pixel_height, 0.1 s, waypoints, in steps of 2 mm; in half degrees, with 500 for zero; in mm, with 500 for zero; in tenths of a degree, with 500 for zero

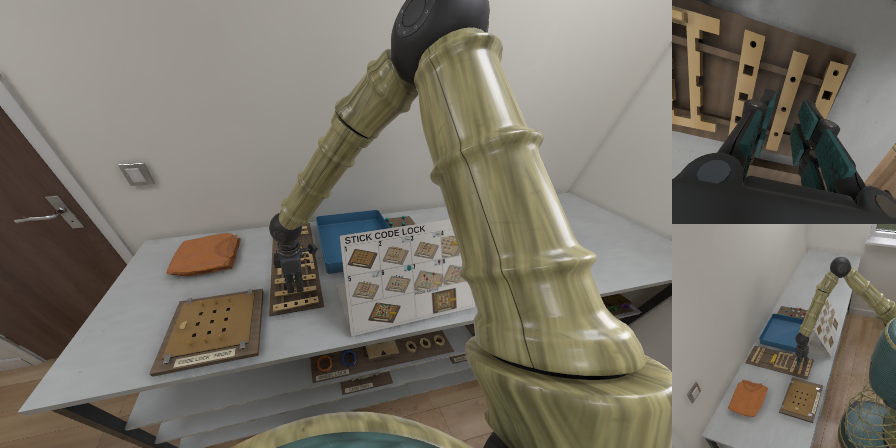R -136 598 479, 0 100 0, 18 0 -98, 29. Base. Camera 1500, 0 60 80, 100 0 0

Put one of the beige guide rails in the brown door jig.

R294283449500499500500 B500500500
